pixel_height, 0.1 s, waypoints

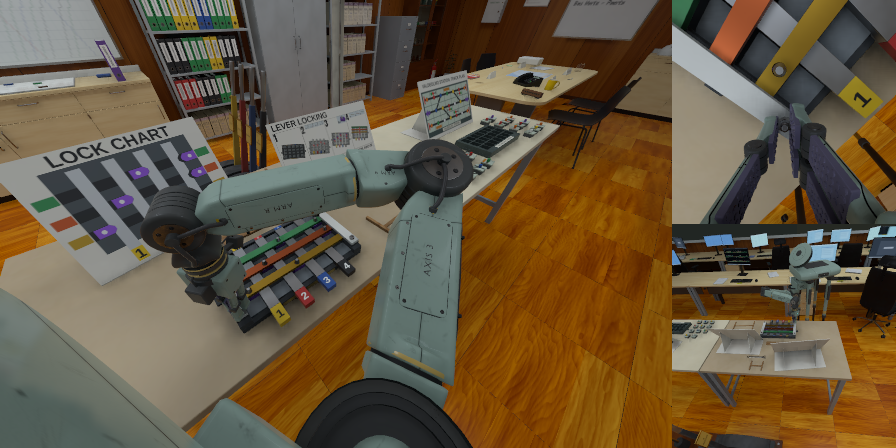R -210 446 223, 0 100 0, 98 0 -21, 11. Base. Camera 514, 0 68 73, 100 0 0

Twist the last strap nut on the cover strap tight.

R235306068500500500510 B500500500
